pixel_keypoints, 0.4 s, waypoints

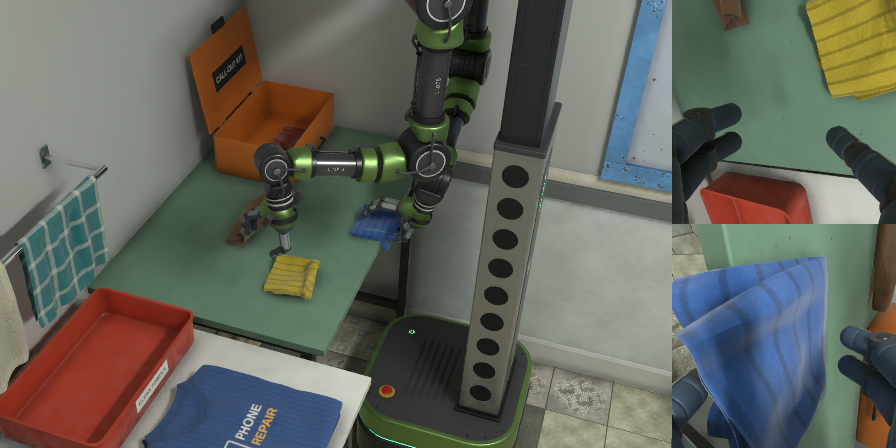R 116 4 2306, -76 30 57, -54 -77 -33, 79, tips 0 -48 146, 12 48 147, -12 47 146. L -171 37 2006, -37 52 77, 67 72 -16, 62, tips 0 40 146, 12 -39 147, -12 -39 147. Base. Camera 1401, 1 -80 -60

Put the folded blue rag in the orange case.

R582479498555520497537480499t500501500i500497500m500499500 L442482500439543500414502500t500500500i500500500m500500500
